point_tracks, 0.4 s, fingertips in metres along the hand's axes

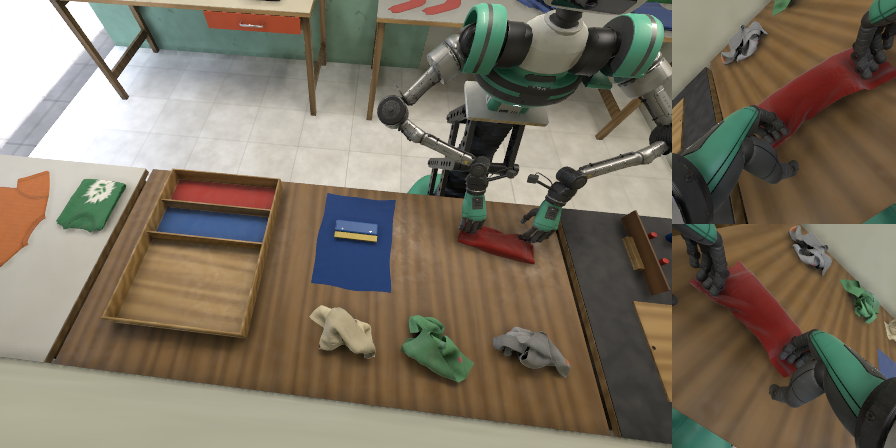R 484 -14 1078, 8 35 93, 3 94 -35, 44, tips 15 18 124, 21 76 126, 3 78 126, -13 77 122, -28 80 109. L 666 16 1063, -6 34 94, 26 -90 35, 45, tips 15 -18 124, 21 -77 125, 4 -78 125, -12 -77 121, -28 -79 109. Base. Camera 962, 1 -48 -88
0: (481.8, 205.7, 0.966)
1: (467.7, 210.8, 1.090)
2: (471.0, 227.5, 1.067)
3 thumb: (0.015, 0.018, 0.124)
4 index: (0.021, 0.076, 0.126)
5 middle: (0.003, 0.078, 0.126)
6 ring: (-0.013, 0.077, 0.122)
7 little: (-0.028, 0.080, 0.109)
10: (547.0, 215.1, 0.951)
11: (523.0, 219.3, 1.074)
12: (522.2, 235.8, 1.052)
13 thumb: (0.015, -0.018, 0.124)
14 index: (0.021, -0.077, 0.125)
15 middle: (0.004, -0.078, 0.125)
16 ring: (-0.012, -0.077, 0.121)
17 little: (-0.028, -0.079, 0.109)
base: (0.000, 0.000, 0.000)

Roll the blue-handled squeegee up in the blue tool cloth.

0: (485.3, 196.2, 0.944)
1: (470.5, 203.9, 1.067)
2: (474.7, 221.4, 1.040)
3 thumb: (0.015, 0.015, 0.124)
4 index: (0.021, 0.078, 0.126)
5 middle: (0.004, 0.079, 0.126)
6 ring: (-0.013, 0.079, 0.122)
7 little: (-0.028, 0.081, 0.109)
10: (553.6, 205.4, 0.928)
11: (527.9, 211.9, 1.052)
12: (527.8, 229.4, 1.025)
13 thumb: (0.015, -0.016, 0.124)
14 index: (0.021, -0.079, 0.125)
15 middle: (0.004, -0.079, 0.125)
16 ring: (-0.012, -0.079, 0.121)
17 little: (-0.028, -0.081, 0.109)
